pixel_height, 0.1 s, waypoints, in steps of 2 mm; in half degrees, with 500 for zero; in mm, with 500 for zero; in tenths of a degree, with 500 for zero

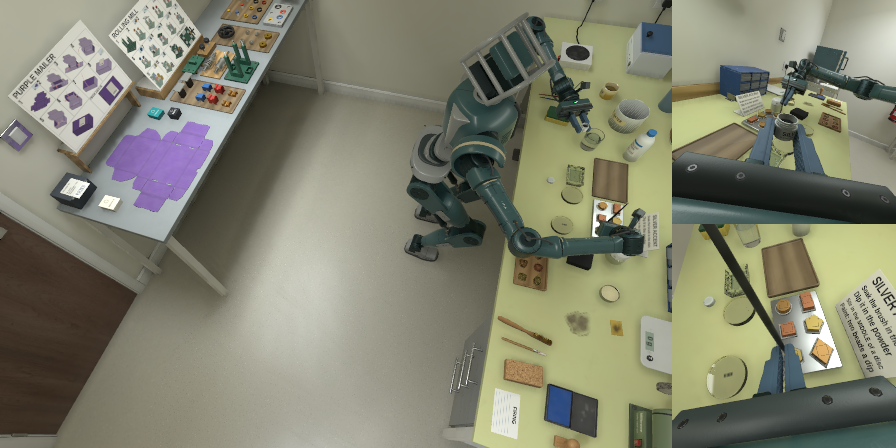R 850 1300 646, 24 70 67, 95 -1 -33, 5. L 827 1209 1004, 11 6 -99, -99 0 -11, 24. Base. Camera 2184, -7 88 47, 100 8 0

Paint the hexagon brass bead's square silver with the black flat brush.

R613225442498499500496 L582128488501499501476 B500501500
